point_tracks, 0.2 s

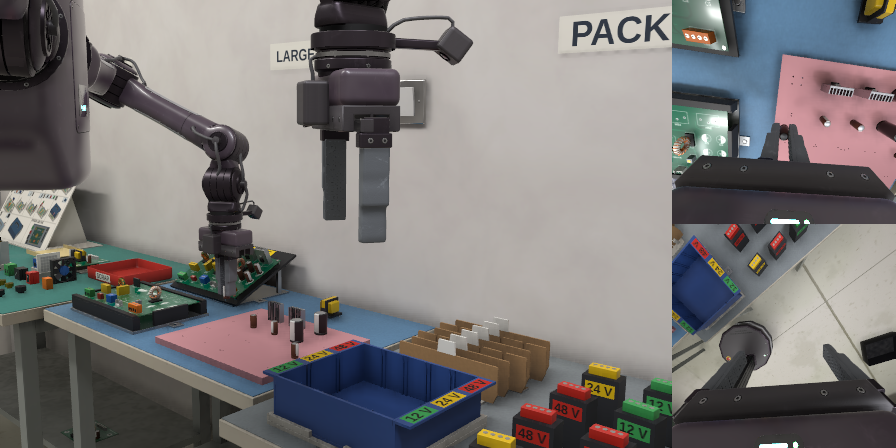R 13 -7 602, 0 99 16, 24 15 -96, 110. L -216 128 1391, 0 99 15, 76 10 -64, 12. Base. Camera 409, 0 -99 -16
0: (351.8, 72.1, 0.584)
1: (332.3, 205.3, 0.665)
2: (373.1, 227.1, 0.540)
10: (224.1, 227.9, 1.372)
11: (231.1, 289.0, 1.381)
12: (220.5, 286.5, 1.401)
base: (0.000, 0.000, 0.000)

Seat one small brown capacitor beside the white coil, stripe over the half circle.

0: (351.3, 72.1, 0.584)
1: (332.1, 205.3, 0.665)
2: (372.8, 227.1, 0.540)
10: (210.9, 225.2, 1.383)
11: (215.2, 286.0, 1.391)
12: (209.8, 283.3, 1.413)
